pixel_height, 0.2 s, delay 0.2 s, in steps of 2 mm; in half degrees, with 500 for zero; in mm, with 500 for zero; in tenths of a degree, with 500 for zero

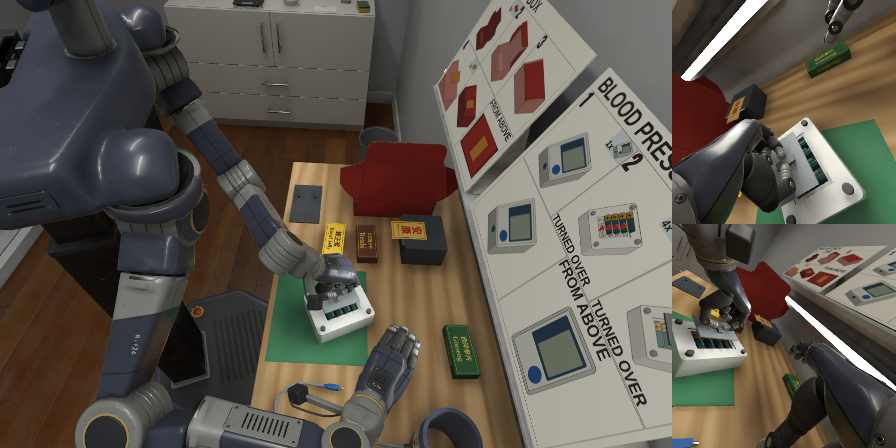R 111 708 253, 22 90 38, 45 -44 78, 96, tips 15 -24 116, 21 118 117, 4 118 118, -12 119 114, -28 113 96. L 30 759 430, 0 100 1, -93 0 -37, 2, tips 18 -33 106, 19 -56 108, 6 -45 63, -10 -42 56, -22 -42 51. Base. Camera 1606, 2 76 65, 100 -3 0

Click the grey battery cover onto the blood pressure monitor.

R381363449t500500500i500500500m500500500r500499501l499503497 L338301418499498500498t500498498i501505498m500500500r499500501l501501500 B500500500
